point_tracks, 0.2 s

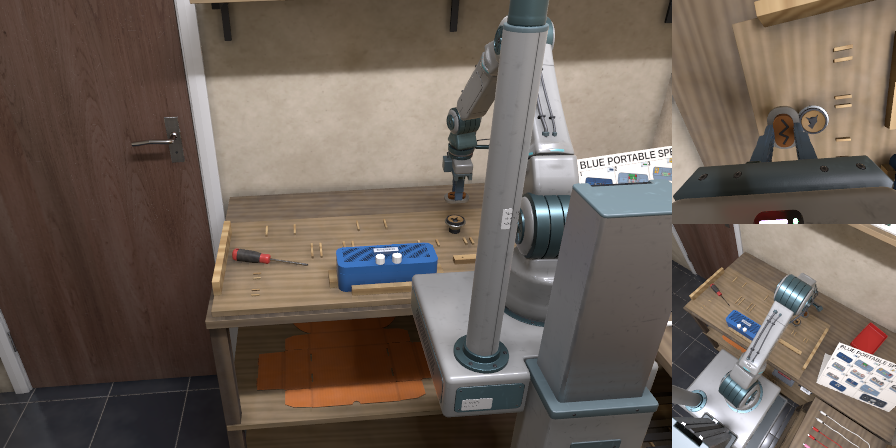R 341 -88 1566, 5 81 59, 1 59 -81, 27. Base. Camera 820, -2 -87 -49
0: (459.6, 154.1, 1.495)
1: (454.8, 187.2, 1.585)
2: (457.9, 196.2, 1.547)
base: (0.000, 0.000, 0.000)

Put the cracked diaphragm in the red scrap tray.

0: (476.3, 150.9, 1.508)
1: (472.0, 185.3, 1.590)
2: (473.2, 189.3, 1.574)
